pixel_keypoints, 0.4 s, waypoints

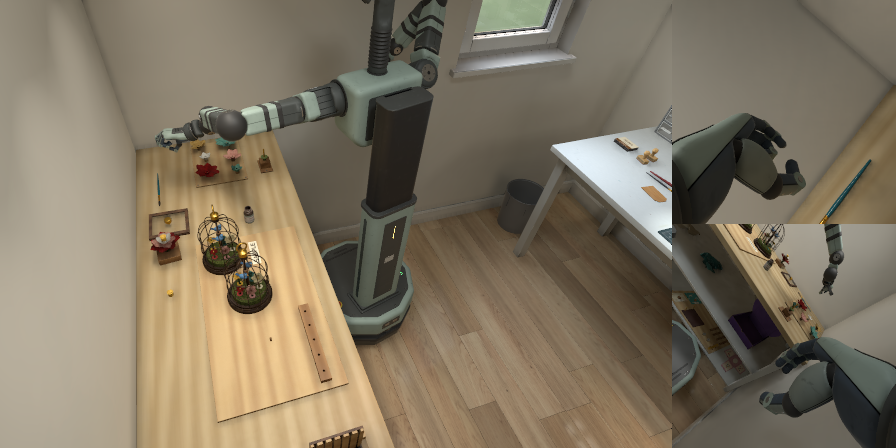R 93 -510 1849, -10 72 68, -87 27 -41, 37, tips 13 15 104, 20 64 105, 5 65 105, -8 34 55. L -622 -274 1580, -54 65 53, 83 31 46, 12, tips 14 -22 90, 15 -55 91, 5 -37 63, -8 -34 56. Base. Camera 1113, 4 -70 -71

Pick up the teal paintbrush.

R525281500527319501514322499t500500500i501501500m500500500r500500500 L322387531322429527315428531t500498500i499499500m501500500r500500499 B500500500
